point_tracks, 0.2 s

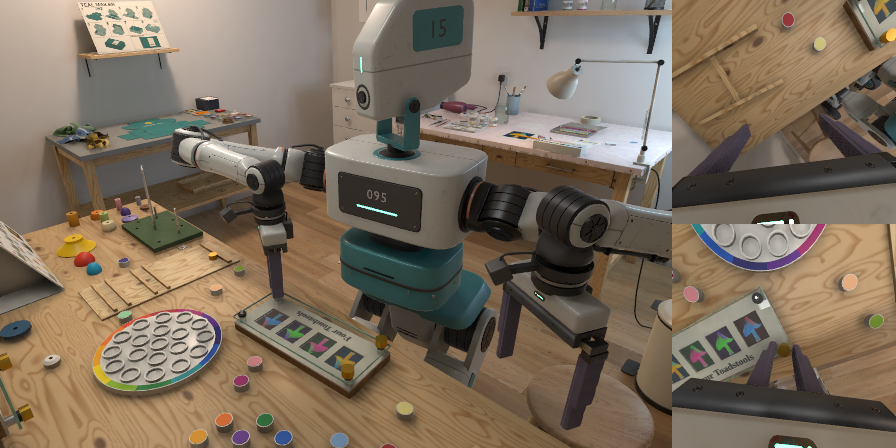R -132 141 1030, 3 90 43, -26 -41 88, 31. L 283 223 659, 2 90 44, -31 -41 86, 128. Base. Camera 617, -3 -90 -43
0: (270.8, 238.3, 0.979)
1: (277.2, 292.5, 1.008)
2: (273.9, 280.4, 1.052)
10: (549.8, 311.4, 0.606)
11: (502.5, 346.6, 0.722)
12: (573.4, 420.6, 0.595)
base: (0.000, 0.000, 0.000)

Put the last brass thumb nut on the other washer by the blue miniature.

0: (269.8, 233.5, 0.974)
1: (276.5, 288.9, 1.000)
2: (272.7, 275.5, 1.050)
10: (549.9, 311.3, 0.605)
11: (502.5, 346.5, 0.722)
12: (573.5, 420.6, 0.595)
